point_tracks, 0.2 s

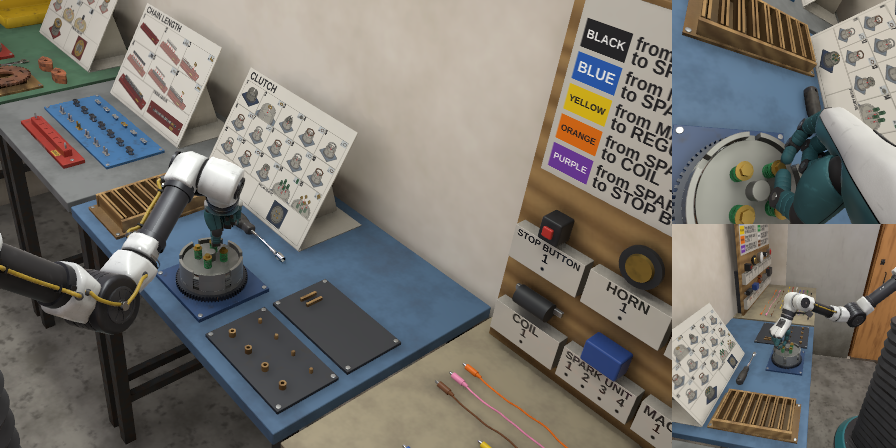R -251 38 1508, -6 86 50, -16 -50 85, 0, tips 17 36 106, 19 57 107, 7 43 66, -10 40 58, -21 40 52. Base. Camera 1852, 7 -82 -57
0: (213.5, 190.2, 1.447)
1: (215.0, 243.6, 1.499)
2: (214.8, 238.5, 1.516)
3: (0.017, 0.036, 0.106)
4: (0.019, 0.057, 0.107)
5: (0.007, 0.043, 0.066)
6: (-0.010, 0.040, 0.058)
7: (-0.021, 0.040, 0.052)
base: (0.000, 0.000, 0.000)

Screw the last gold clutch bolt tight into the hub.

0: (214.8, 191.1, 1.446)
1: (212.1, 243.9, 1.499)
2: (216.6, 239.4, 1.515)
3: (0.019, 0.046, 0.101)
4: (0.021, 0.047, 0.102)
5: (0.007, 0.044, 0.064)
6: (-0.010, 0.041, 0.057)
7: (-0.021, 0.041, 0.051)
